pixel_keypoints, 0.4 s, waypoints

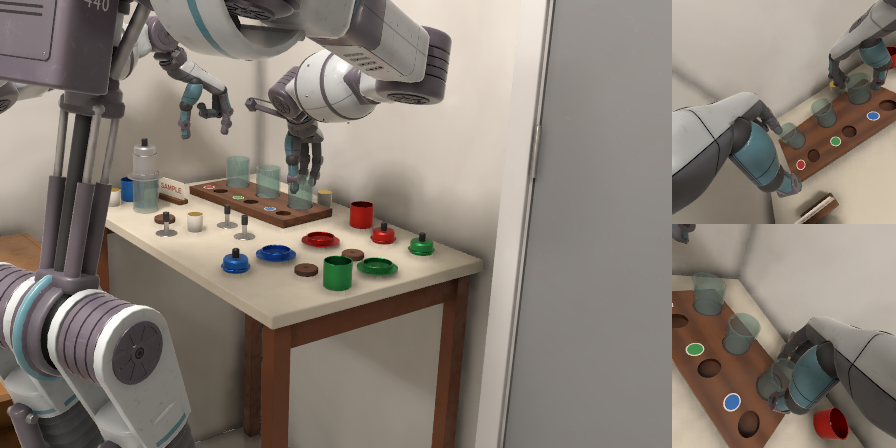R -77 -99 1968, -5 95 31, 36 -27 89, 54, tips 22 16 153, 34 91 155, 9 91 154. L -308 -224 2029, -5 95 31, -78 16 -61, 56, tips 21 -6 153, 21 -110 155, 8 -55 93. Base. Camera 581, 4 -95 -30

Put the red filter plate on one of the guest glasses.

R467351498458435494474421503t499493500i499513500m500513500 L376278489364356492389352487t500493500i500508500m500500500 B500500500
